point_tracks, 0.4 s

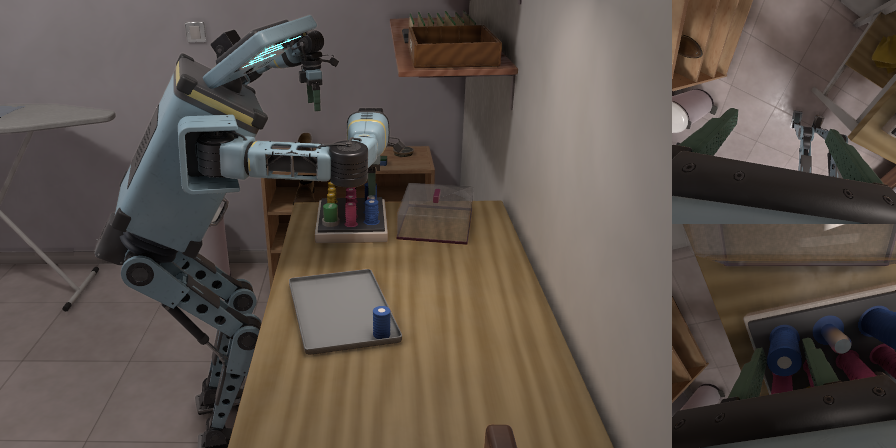R 106 -108 1968, 3 90 42, -1 42 -91, 46. L -76 -418 2281, 4 91 42, 22 40 -89, 110. Base. Camera 828, -3 -91 -42
0: (370.1, 148.5, 1.917)
1: (370.1, 182.7, 1.998)
2: (371.0, 191.0, 1.938)
10: (311.0, 67.6, 2.231)
11: (316.6, 107.0, 2.223)
12: (309.5, 98.0, 2.339)
base: (0.000, 0.000, 0.000)

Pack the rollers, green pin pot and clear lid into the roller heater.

0: (370.2, 138.4, 1.886)
1: (370.2, 173.5, 1.967)
2: (371.2, 181.7, 1.907)
10: (311.0, 67.6, 2.230)
11: (316.6, 107.0, 2.223)
12: (309.5, 98.0, 2.339)
